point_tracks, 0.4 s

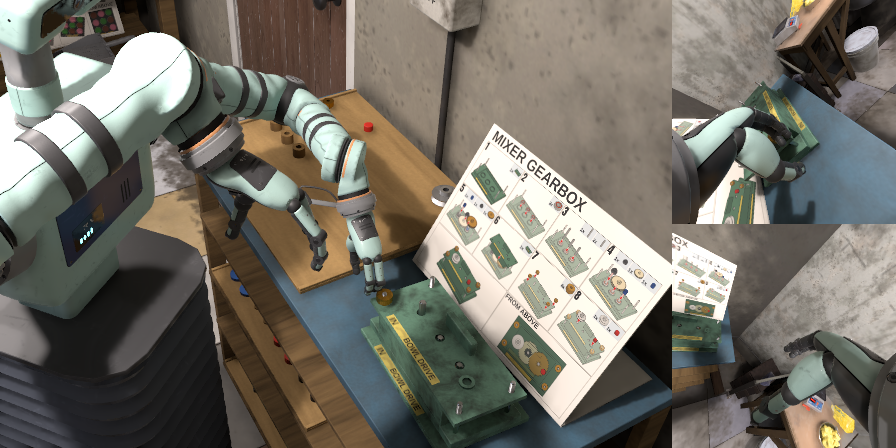R -63 20 797, 0 76 65, 93 24 -28, 81, tips 13 -10 103, 18 89 104, 3 90 105. L 47 92 1286, 1 76 65, -46 -58 68, 35, tips 13 -14 104, 20 -65 105, 6 -60 104. Base. Camera 1848, 0 -76 -65
0: (267.7, 147.0, 0.718)
1: (231.2, 230.1, 0.811)
2: (319.0, 254.4, 0.783)
3: (0.013, -0.010, 0.103)
4: (0.018, 0.089, 0.104)
5: (0.003, 0.090, 0.105)
10: (364.4, 223.2, 1.208)
11: (355.3, 267.5, 1.304)
12: (371.2, 288.2, 1.267)
13: (0.013, -0.014, 0.104)
14: (0.020, -0.065, 0.105)
15: (0.006, -0.060, 0.104)
base: (0.000, 0.000, 0.000)

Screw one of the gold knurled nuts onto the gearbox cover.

0: (270.2, 146.9, 0.719)
1: (233.3, 230.0, 0.812)
2: (321.1, 254.3, 0.783)
10: (394.7, 225.3, 1.208)
11: (382.5, 268.7, 1.306)
12: (400.2, 290.6, 1.266)
15: (0.005, -0.065, 0.105)
